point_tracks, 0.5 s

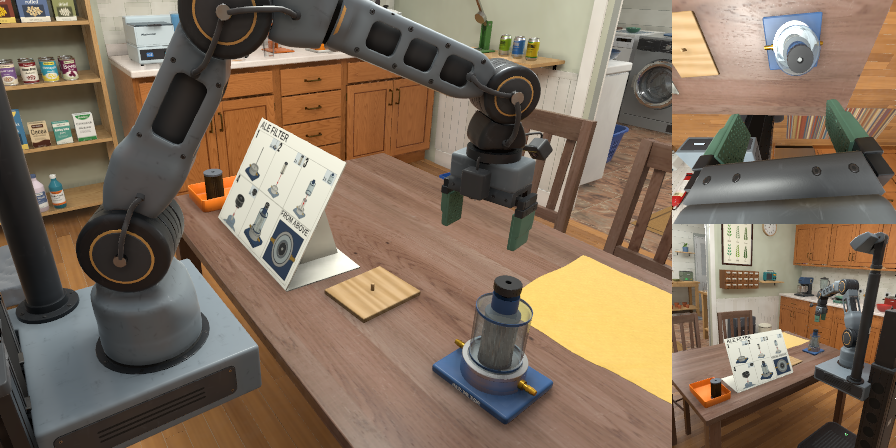R 208 2 704, 1 89 45, 70 32 -64, 94. Base. Camera 1358, 0 -90 -45
0: (494.0, 142.4, 0.650)
1: (448.4, 212.4, 0.740)
2: (520.3, 238.2, 0.667)
base: (0.000, 0.000, 0.000)

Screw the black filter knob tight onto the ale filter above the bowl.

0: (481.4, 135.0, 0.644)
1: (436.6, 206.3, 0.735)
2: (507.8, 232.0, 0.662)
